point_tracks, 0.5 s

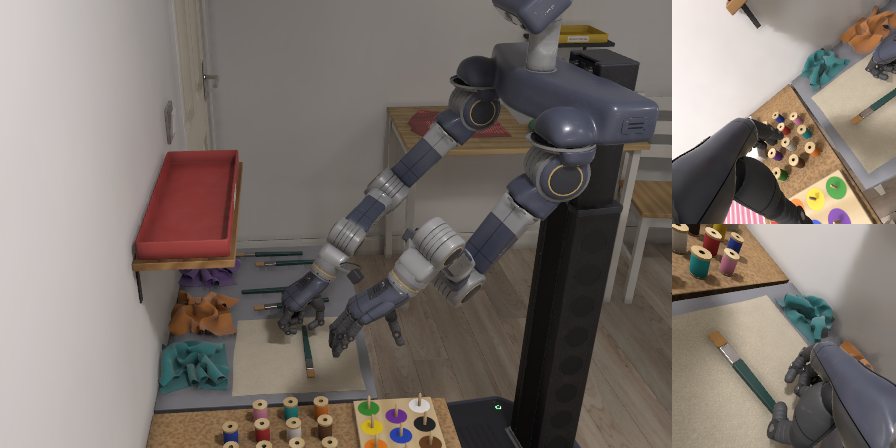R -75 241 1564, -1 89 45, -90 19 -39, 14, tips 17 26 107, 17 68 108, 6 43 74, -10 40 66, -22 39 59. L 58 215 1280, 0 89 45, 100 -4 8, 96, tips 15 12 123, 21 -106 124, 4 -106 125, -13 -107 122, -28 -104 102. Base. Camera 942, 0 -90 -44
0: (300.8, 285.1, 1.511)
1: (308.5, 329.3, 1.571)
2: (294.3, 333.2, 1.558)
3: (0.017, 0.026, 0.107)
4: (0.017, 0.068, 0.108)
5: (0.006, 0.043, 0.074)
6: (-0.010, 0.040, 0.066)
7: (-0.022, 0.039, 0.059)
10: (368.5, 284.4, 1.226)
11: (398.3, 339.1, 1.285)
12: (335.2, 342.4, 1.275)
13: (0.015, 0.012, 0.123)
14: (0.021, -0.106, 0.124)
15: (0.004, -0.106, 0.125)
16: (-0.013, -0.107, 0.122)
17: (-0.028, -0.104, 0.102)
base: (0.000, 0.000, 0.000)

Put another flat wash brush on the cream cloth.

0: (296.2, 274.5, 1.544)
1: (302.8, 317.0, 1.609)
2: (291.6, 323.1, 1.587)
3: (0.017, 0.027, 0.107)
4: (0.017, 0.067, 0.108)
7: (-0.021, 0.039, 0.059)
10: (368.5, 284.3, 1.226)
11: (398.4, 339.0, 1.285)
12: (335.2, 342.3, 1.275)
